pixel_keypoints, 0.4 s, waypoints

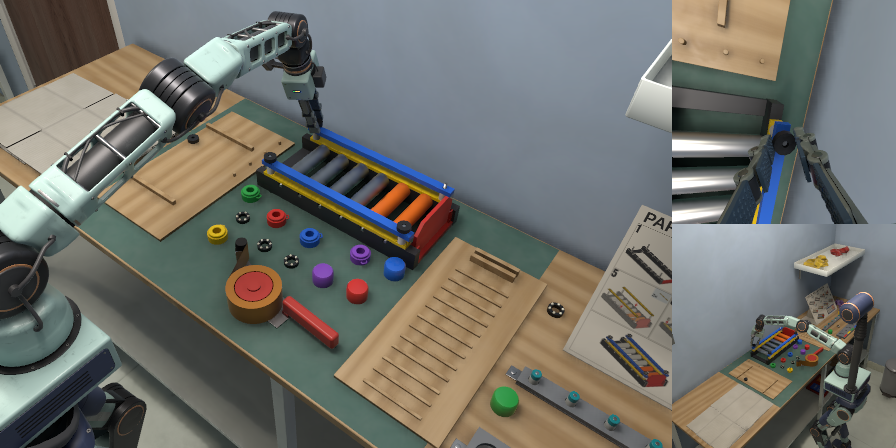R -50 -253 1408, 17 49 85, 17 -87 47, 29. Base. Camera 924, 2 -71 -70

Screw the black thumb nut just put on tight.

R468292498470349505486338492 B500500500
